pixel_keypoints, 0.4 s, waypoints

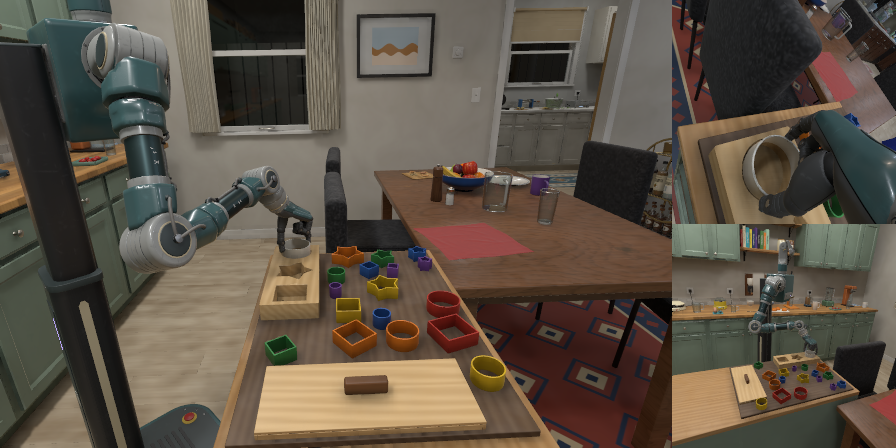R -113 54 1077, 2 94 33, 73 -24 64, 51, tips 15 2 125, 15 92 126, 6 45 63, -10 42 56, -22 42 51. Base. Camera 492, -2 -94 -34

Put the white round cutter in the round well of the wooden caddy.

R456472504451537509467529500t500511500i501488500m500500500r500500500l501499501 B500500500
